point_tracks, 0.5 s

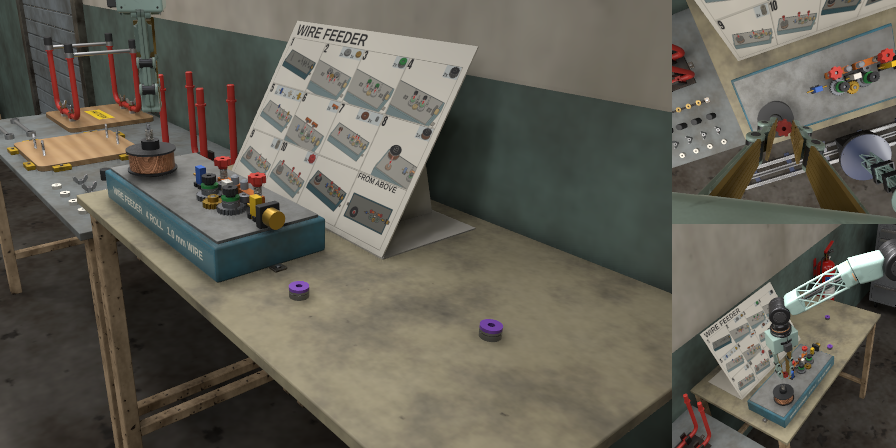R -363 -248 1263, -1 93 38, 19 37 -91, 28. Base. Camera 1308, 1 -92 -38
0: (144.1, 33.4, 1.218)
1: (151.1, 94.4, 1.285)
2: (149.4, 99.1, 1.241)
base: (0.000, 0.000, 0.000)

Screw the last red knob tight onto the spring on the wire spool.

0: (138.8, 40.1, 1.238)
1: (145.1, 101.1, 1.293)
2: (145.5, 103.1, 1.275)
